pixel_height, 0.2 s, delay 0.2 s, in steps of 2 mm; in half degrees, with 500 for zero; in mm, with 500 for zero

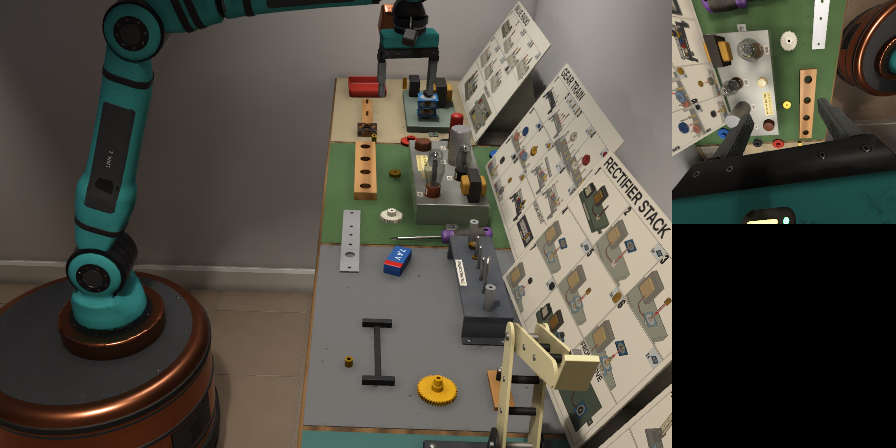R 150 533 1436, 0 100 0, -99 0 -14, 90. Camera 1626, 1 51 86, 100 -1 0

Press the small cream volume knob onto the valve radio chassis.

done
